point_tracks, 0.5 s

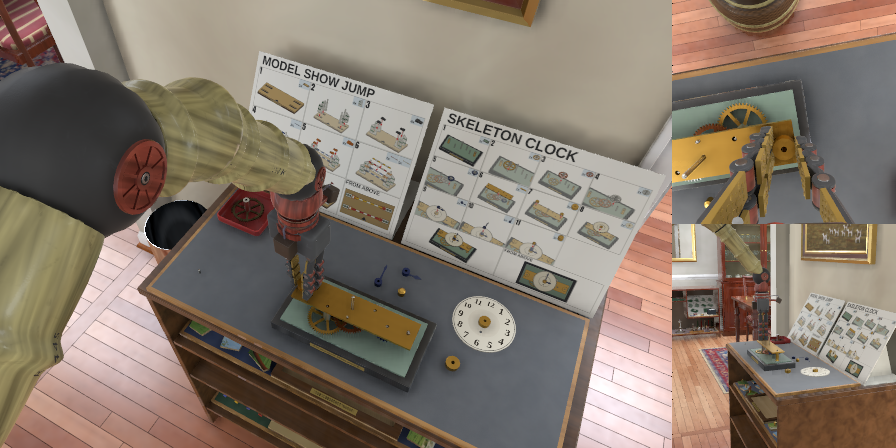R -59 103 936, -1 64 77, -82 -44 36, 23. Base. Camera 895, 1 -64 -77
0: (299.3, 239.2, 0.843)
1: (312.1, 285.4, 0.928)
2: (292.9, 273.9, 0.944)
base: (0.000, 0.000, 0.000)

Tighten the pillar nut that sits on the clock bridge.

0: (299.9, 239.4, 0.843)
1: (303.2, 288.3, 0.924)
2: (302.3, 270.8, 0.948)
